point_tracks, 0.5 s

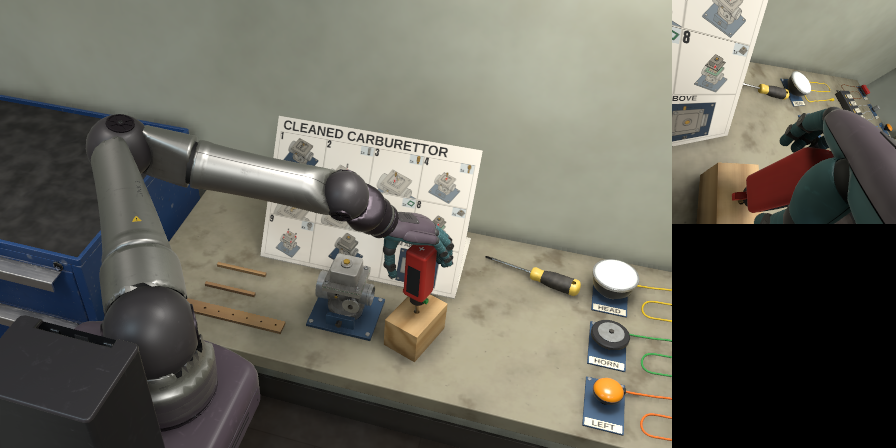R 140 69 1326, 14 77 62, 91 -34 22, 73, tips 15 3 124, 21 90 125, 4 91 125, -12 91 122, -28 92 108. Base. Camera 1097, 0 -76 -65
0: (408.6, 208.7, 1.252)
1: (390.7, 271.0, 1.316)
2: (437.1, 252.6, 1.336)
3: (0.015, 0.003, 0.124)
4: (0.021, 0.090, 0.125)
5: (0.004, 0.091, 0.125)
6: (-0.012, 0.091, 0.122)
7: (-0.028, 0.092, 0.108)
base: (0.000, 0.000, 0.000)

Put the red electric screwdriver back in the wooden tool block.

0: (399.9, 175.0, 1.195)
1: (381.6, 241.8, 1.259)
2: (430.3, 223.0, 1.279)
5: (0.005, 0.091, 0.126)
7: (-0.028, 0.093, 0.108)
